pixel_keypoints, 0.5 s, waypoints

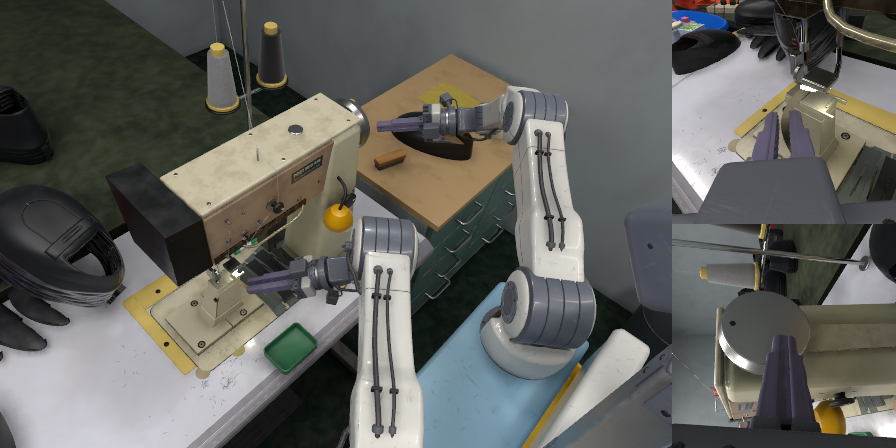R 110 -234 1201, -98 2 22, 18 67 72, 0. L -176 131 1070, -95 19 25, 2 -76 66, 10. Camera 1850, 8 -65 -75

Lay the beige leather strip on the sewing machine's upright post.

R595348500544346498545360502 L447563525398568524396585524
